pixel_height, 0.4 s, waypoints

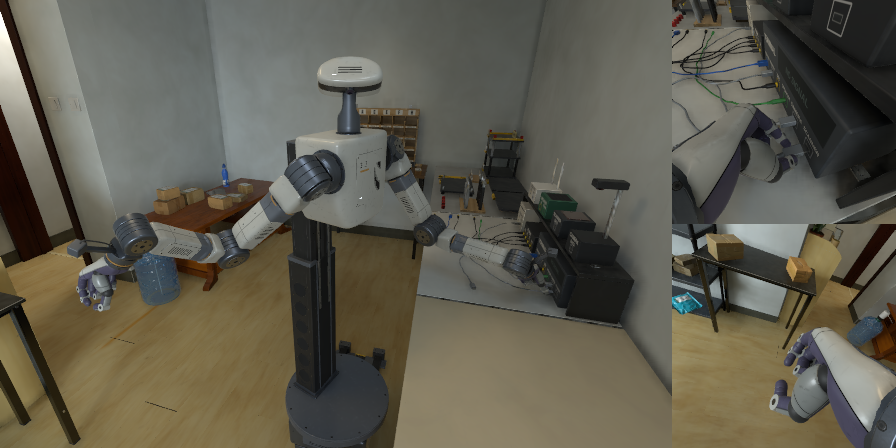R -561 477 638, -16 94 -29, -88 0 47, 11, tips 17 28 106, 17 66 108, 7 43 74, -10 40 66, -21 39 59. L 734 679 1007, 59 79 -18, -30 0 -95, 3, tips 17 -34 124, 17 -59 125, 7 -45 62, -10 -43 56, -22 -42 51. Base. Camera 719, 0 39 92, 100 1 0

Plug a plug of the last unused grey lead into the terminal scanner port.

R092308243500500500501t500500500i500500500m500500500r500500500l500500500 L546289040500500500497t505470487i504527487m500500500r500501501l500500500 B500500500
